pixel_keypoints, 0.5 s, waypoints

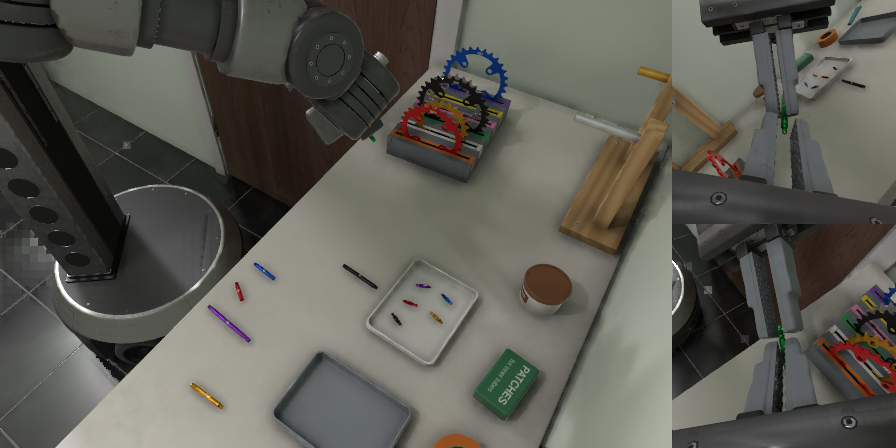R 24 -162 715, 3 -13 99, 81 -58 -11, 5. L 13 -182 739, 49 77 -41, -63 64 44, 13. Camera 594, -3 -63 -78

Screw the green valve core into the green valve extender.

R515317500509336500521323500 L470240501503323495512308506
